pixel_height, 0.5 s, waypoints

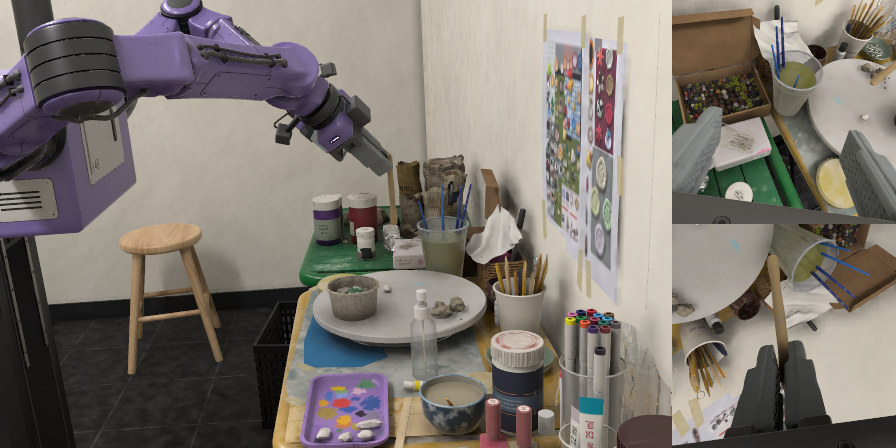R 52 237 1144, 61 71 34, 4 -46 89, 9. L 16 260 1412, 67 57 -47, -57 0 -82, 92. Camera 503, -2 28 96, 100 8 0

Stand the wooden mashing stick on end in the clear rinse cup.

R411147270460441481491 L353146243500502500500
